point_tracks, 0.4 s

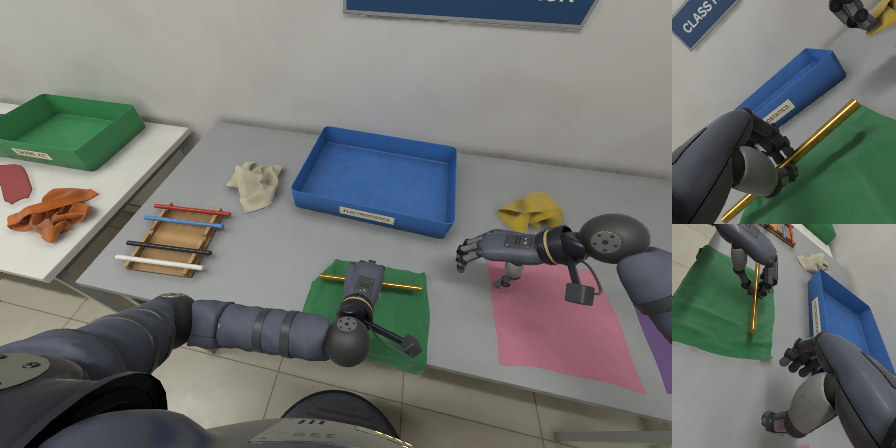R 306 107 575, 0 62 79, -84 -42 33, 60, tips 15 9 124, 21 84 125, 4 84 125, -13 84 121, -28 87 109. L 85 137 633, 12 24 96, -28 94 -20, 7, tips 16 -36 124, 22 -60 125, 4 -57 126, -13 -55 122, -28 -55 109. Base. Head 10 52. Camera 642, 0 -61 -79
0: (507.7, 241.7, 0.481)
1: (499.0, 282.8, 0.562)
2: (460.7, 264.6, 0.588)
3: (0.015, 0.009, 0.124)
4: (0.021, 0.084, 0.125)
5: (0.004, 0.084, 0.125)
6: (-0.013, 0.084, 0.121)
7: (-0.028, 0.087, 0.109)
10: (371.8, 279.5, 0.517)
11: (370.0, 287.3, 0.630)
12: (373.0, 275.8, 0.636)
13: (0.016, -0.036, 0.124)
14: (0.022, -0.060, 0.125)
15: (0.004, -0.057, 0.126)
16: (-0.013, -0.055, 0.122)
17: (-0.028, -0.055, 0.109)
base: (0.000, 0.000, 0.000)
head: (0.175, 0.909)

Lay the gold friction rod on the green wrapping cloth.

0: (507.5, 241.6, 0.480)
1: (498.9, 282.8, 0.562)
2: (460.4, 264.5, 0.588)
6: (-0.013, 0.085, 0.121)
10: (372.6, 280.3, 0.518)
11: (371.4, 286.3, 0.631)
12: (373.5, 277.9, 0.635)
13: (0.016, -0.056, 0.116)
14: (0.021, -0.049, 0.121)
15: (0.004, -0.052, 0.122)
16: (-0.012, -0.053, 0.121)
head: (0.177, 0.909)
